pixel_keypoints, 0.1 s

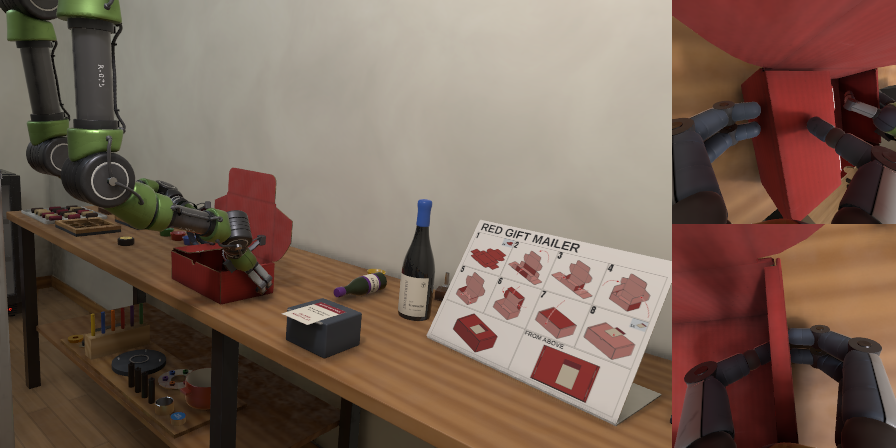R -202 171 1394, 37 75 54, 68 17 -71, 6, tips 0 -12 127, 12 11 130, -12 11 130. L -369 71 1540, 59 81 1, 44 -31 -84, 46, tips 0 32 130, 12 -31 130, -12 -31 131. Base. Camera 463, 7 -98 -19

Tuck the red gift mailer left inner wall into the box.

R402551500422596499426599503t500501499i500496499m500496499 L356488482382540500373541503t500502501i500499500m500500500 B500500500
